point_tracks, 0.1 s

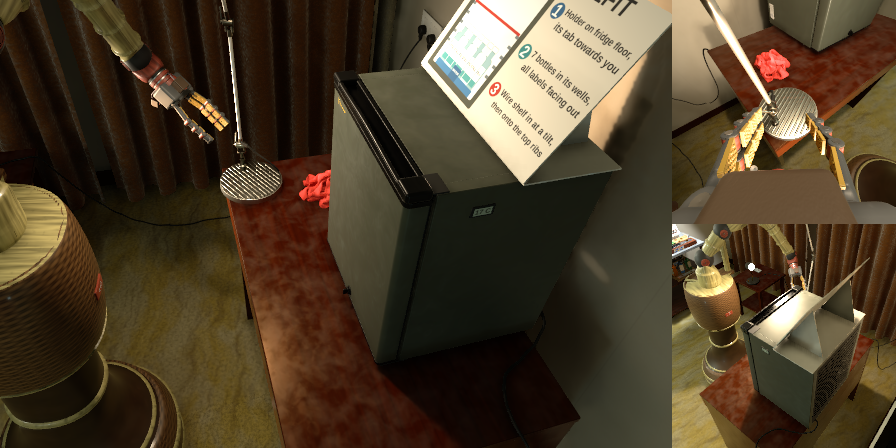R -349 -269 1510, 69 66 29, -32 64 -70, 70. Base. Camera 1780, 5 -72 -69
0: (180.1, 97.7, 1.475)
1: (220.2, 120.5, 1.541)
2: (205.0, 136.8, 1.478)
base: (0.000, 0.000, 0.000)

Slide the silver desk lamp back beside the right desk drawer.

0: (190.3, 95.4, 1.524)
1: (229.5, 118.9, 1.574)
2: (211.0, 133.6, 1.514)
